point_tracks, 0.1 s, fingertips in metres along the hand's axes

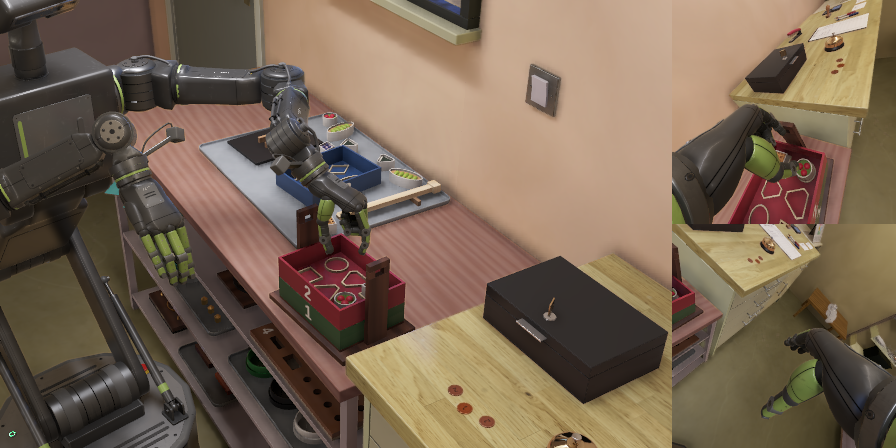R -280 57 1468, -1 84 54, 65 41 -64, 96, tips 15 -12 123, 21 106 124, 4 106 125, -13 107 122, -28 104 102. L 18 43 1607, 5 97 26, -96 -3 28, 29, tips 15 -16 125, 15 -77 125, 6 -43 74, -10 -40 66, -22 -39 59. Base. Camera 1108, 0 -84 -54
0: (160.3, 195.0, 1.403)
1: (149.5, 242.2, 1.505)
2: (186.3, 272.4, 1.431)
3 thumb: (0.015, -0.012, 0.123)
4 index: (0.021, 0.106, 0.124)
5 middle: (0.004, 0.106, 0.125)
6 ring: (-0.013, 0.107, 0.122)
7 little: (-0.028, 0.104, 0.102)
10: (341.9, 182.2, 1.576)
11: (331.9, 245.9, 1.614)
12: (357.9, 246.8, 1.600)
13 thumb: (0.015, -0.016, 0.125)
14 index: (0.015, -0.077, 0.125)
15 middle: (0.006, -0.043, 0.074)
16 ring: (-0.010, -0.040, 0.066)
17 little: (-0.022, -0.039, 0.059)
base: (0.000, 0.000, 0.000)

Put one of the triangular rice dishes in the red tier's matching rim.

0: (160.4, 194.9, 1.403)
1: (149.5, 242.1, 1.505)
2: (186.4, 272.4, 1.431)
10: (341.9, 182.2, 1.576)
11: (326.7, 245.8, 1.617)
12: (363.3, 247.1, 1.597)
13 thumb: (0.015, 0.001, 0.125)
14 index: (0.019, -0.094, 0.126)
15 middle: (0.005, -0.055, 0.106)
17 little: (-0.021, -0.039, 0.058)
